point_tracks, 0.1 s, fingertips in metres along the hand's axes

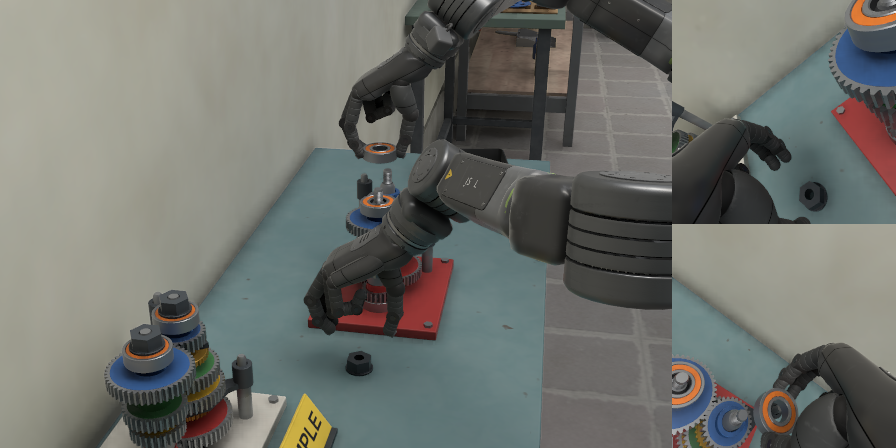R 61 -105 1213, 2 91 42, -98 -7 21, 38, tips 15 20 124, 24 73 126, 7 73 125, -10 42 56, -22 42 51. L 28 118 1061, 2 91 42, 97 7 -21, 56, tips 15 -11 124, 23 -82 125, 6 -82 125, -10 -40 66, -21 -39 60. Base. Camera 1435, -2 -91 -42
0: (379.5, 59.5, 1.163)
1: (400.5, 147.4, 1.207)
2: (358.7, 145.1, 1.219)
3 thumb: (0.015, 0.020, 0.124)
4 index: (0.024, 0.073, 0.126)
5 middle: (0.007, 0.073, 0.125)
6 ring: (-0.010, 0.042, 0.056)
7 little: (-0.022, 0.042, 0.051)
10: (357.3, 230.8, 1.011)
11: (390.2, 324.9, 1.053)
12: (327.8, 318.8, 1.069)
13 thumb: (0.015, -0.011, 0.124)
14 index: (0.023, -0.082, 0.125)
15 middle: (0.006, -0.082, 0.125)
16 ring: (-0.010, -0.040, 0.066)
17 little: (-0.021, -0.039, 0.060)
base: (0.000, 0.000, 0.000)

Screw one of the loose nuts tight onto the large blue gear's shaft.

0: (386.8, 62.2, 1.134)
1: (402.7, 151.9, 1.179)
2: (370.7, 150.1, 1.188)
3 thumb: (0.020, 0.062, 0.107)
4 index: (0.021, 0.049, 0.118)
5 middle: (0.006, 0.052, 0.117)
6 ring: (-0.011, 0.043, 0.055)
7 little: (-0.022, 0.042, 0.050)
10: (357.5, 230.6, 1.010)
11: (390.4, 324.8, 1.052)
12: (328.0, 318.7, 1.069)
13 thumb: (0.015, -0.011, 0.125)
15 middle: (0.006, -0.083, 0.125)
